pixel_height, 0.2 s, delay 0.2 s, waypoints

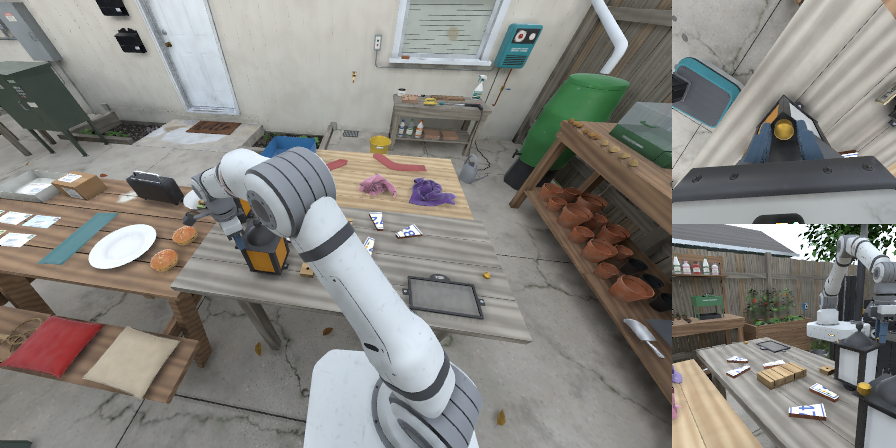R -314 562 462, 0 100 0, -58 0 81, 33. Base. Camera 760, 0 72 69, 100 0 0

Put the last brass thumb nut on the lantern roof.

R235234228500499500500 B500500500
